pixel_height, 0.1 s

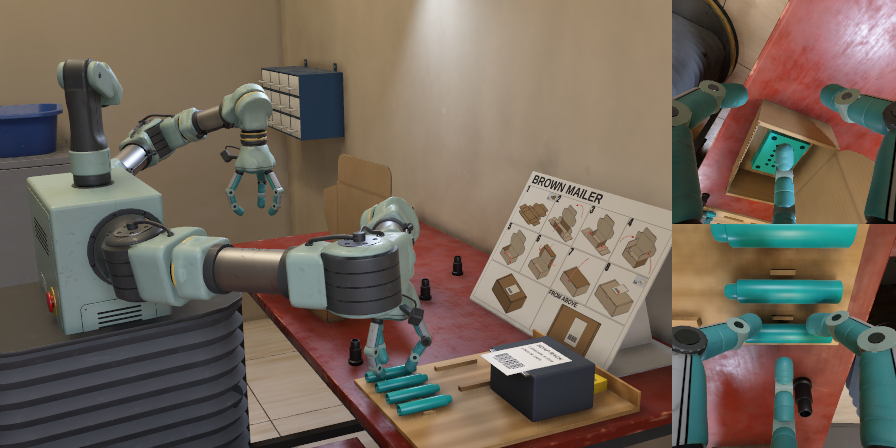R 76 568 1196, 0 100 0, -99 0 14, 43, tips 0 -30 146, 26 15 146, -26 15 146. L -193 434 1750, 0 100 0, 10 0 100, 67, tips 0 41 144, 36 -20 144, -36 -20 144. Base. Camera 604, -1 26 96, 100 3 0

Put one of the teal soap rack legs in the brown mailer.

R391366028500500500501t500500500i500500500m500500500 L257207170500500500499t500500500i500500500m500500500 B500500500
